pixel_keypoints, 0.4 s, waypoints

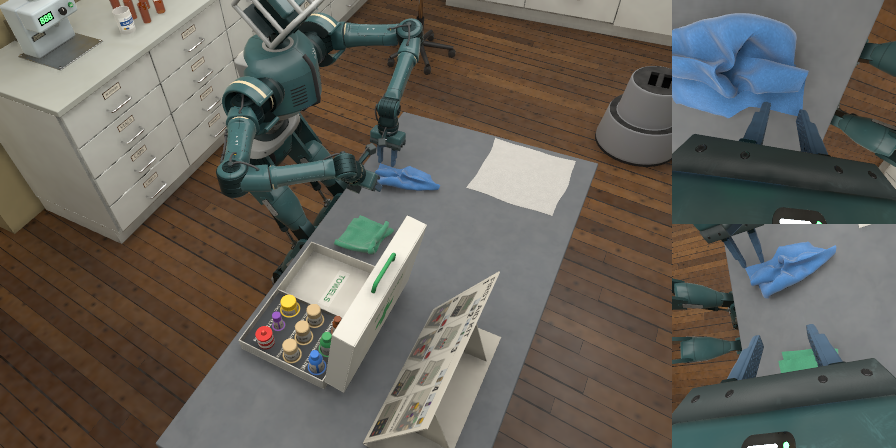R 99 -121 1724, 36 16 92, 86 34 -39, 61. L 175 -218 1950, 3 73 69, -86 -33 38, 37. Base. Camera 1343, -8 -67 -74

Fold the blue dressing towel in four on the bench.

R519425500 L551367508 B500500500
